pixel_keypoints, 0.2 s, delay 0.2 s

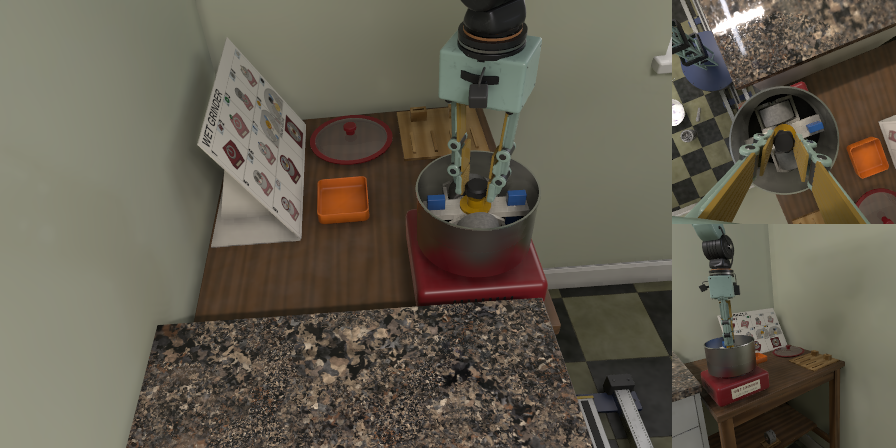R 232 -70 940, 9 73 68, -87 -27 41, 38. Camera 850, -10 -72 -69

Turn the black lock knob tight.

R646342500647446496632424503
